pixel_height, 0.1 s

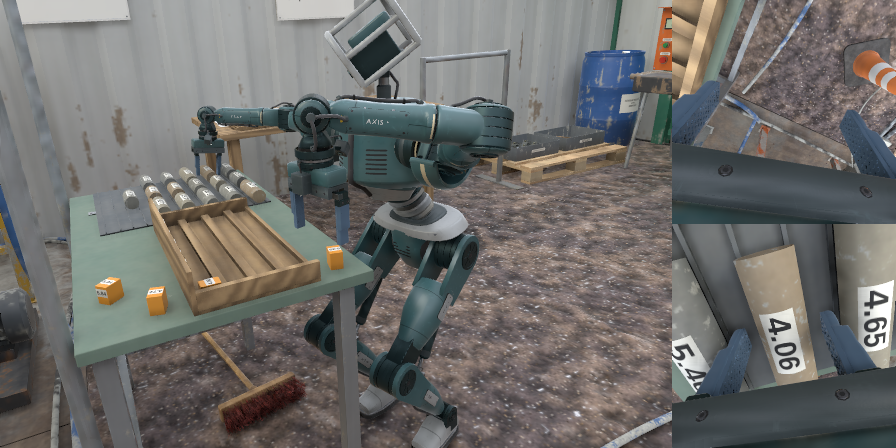R -499 479 1805, -12 99 -7, -88 -14 -45, 64. L -47 344 853, 0 100 0, 67 0 -74, 110. Base. Camera 507, -2 37 93, 100 5 0

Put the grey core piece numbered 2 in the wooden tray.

R207171029500500500461 L319228164
